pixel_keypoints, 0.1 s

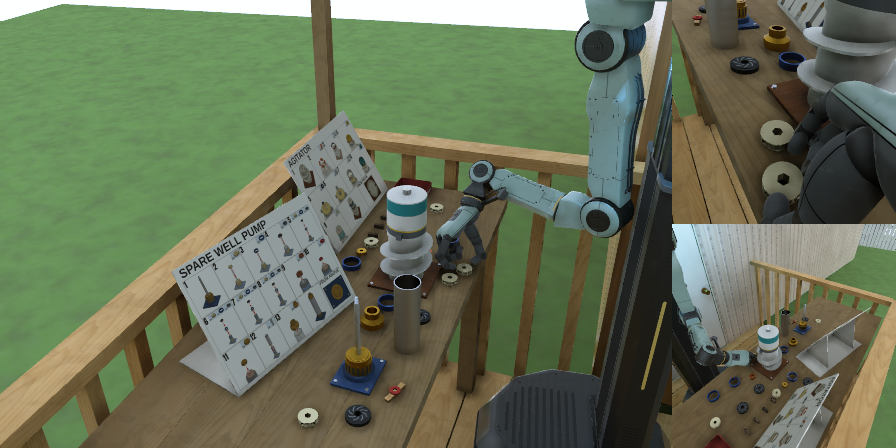R 341 118 1738, 20 98 4, -94 20 -28, 28, tips 22 24 129, 22 89 130, 8 52 90, -13 49 80. Base. Camera 994, -4 -87 -50

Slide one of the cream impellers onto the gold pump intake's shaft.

R617501501635562502617569501t500499500m500500500r500500500
